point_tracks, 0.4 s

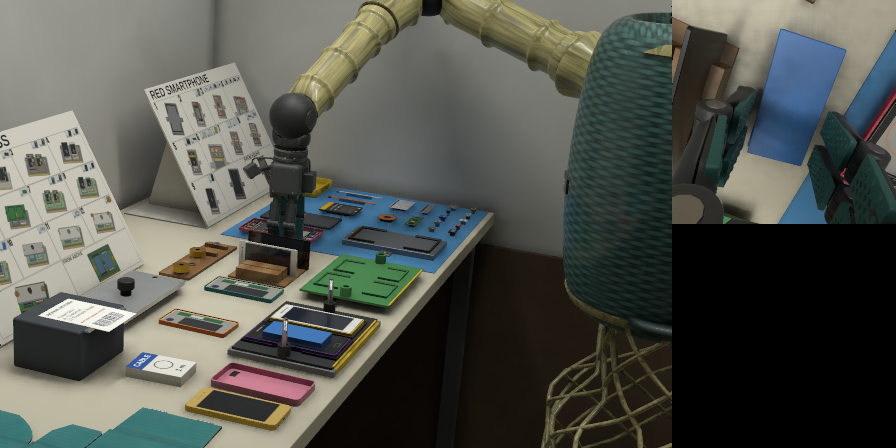R -95 23 2117, -7 95 29, 21 -27 94, 54. Base. Camera 1494, 7 -95 -30
0: (288.4, 173.6, 2.082)
1: (279.4, 240.6, 2.083)
2: (289.4, 229.4, 2.152)
base: (0.000, 0.000, 0.000)

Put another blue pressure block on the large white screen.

0: (288.6, 173.9, 2.082)
1: (280.7, 239.7, 2.090)
2: (288.6, 231.0, 2.145)
